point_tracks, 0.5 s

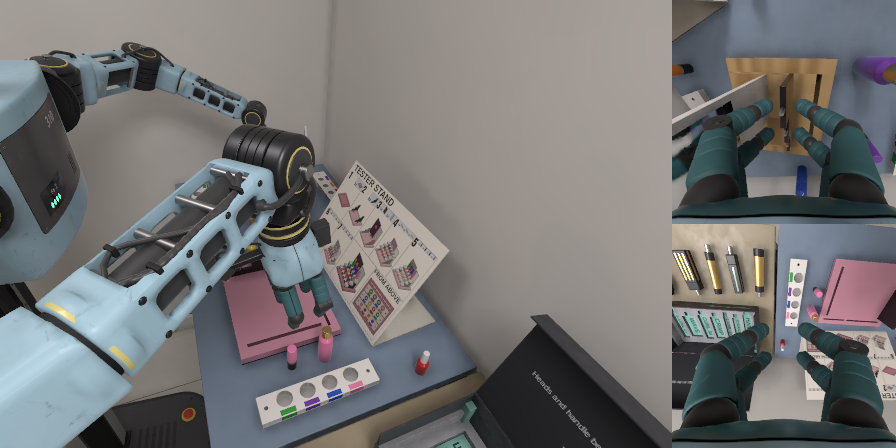R -50 106 499, 6 74 67, -46 -57 68, 29, tips 19 -23 131, 19 23 131, -19 23 131, -19 -23 131. L -213 -141 1188, 10 78 62, -99 12 0, 22, tips 19 19 131, 19 -19 131, -19 -19 131, -19 19 131. Base. Camera 767, 7 -79 -61
0: (285.1, 237.3, 0.419)
1: (305.7, 313.9, 0.482)
2: (291.7, 288.0, 0.515)
3: (0.019, -0.023, 0.131)
4: (0.019, 0.023, 0.131)
5: (-0.019, 0.023, 0.131)
6: (-0.019, -0.023, 0.131)
10: (261.2, 146.0, 1.113)
11: (262.9, 180.5, 1.187)
12: (275.7, 178.9, 1.188)
13: (0.019, 0.019, 0.131)
14: (0.019, -0.019, 0.131)
15: (-0.019, -0.019, 0.131)
16: (-0.019, 0.019, 0.131)
base: (0.000, 0.000, 0.000)

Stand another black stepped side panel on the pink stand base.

0: (284.9, 237.3, 0.419)
1: (305.6, 313.9, 0.482)
2: (291.6, 288.0, 0.515)
3: (0.019, -0.022, 0.131)
10: (263.2, 154.0, 1.126)
11: (264.8, 187.6, 1.200)
12: (277.5, 186.0, 1.200)
